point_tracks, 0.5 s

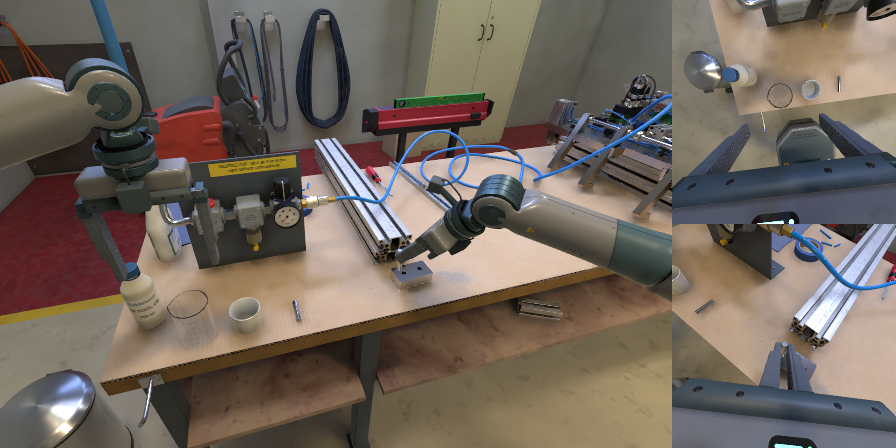R 155 70 754, -42 41 81, 69 -43 58, 11. L -268 62 534, 0 82 57, 96 -15 22, 128. Camera 586, 0 -82 -57
0: (439.3, 233.3, 0.658)
1: (399.5, 257.2, 0.745)
2: (407.2, 250.6, 0.763)
10: (143.5, 197.0, 0.466)
11: (216.0, 253.8, 0.551)
12: (116.7, 270.5, 0.518)

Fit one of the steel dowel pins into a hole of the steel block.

0: (448.9, 235.9, 0.670)
1: (407.5, 254.7, 0.761)
2: (413.3, 252.3, 0.772)
10: (143.4, 197.1, 0.466)
11: (215.9, 253.9, 0.551)
12: (116.7, 270.5, 0.518)
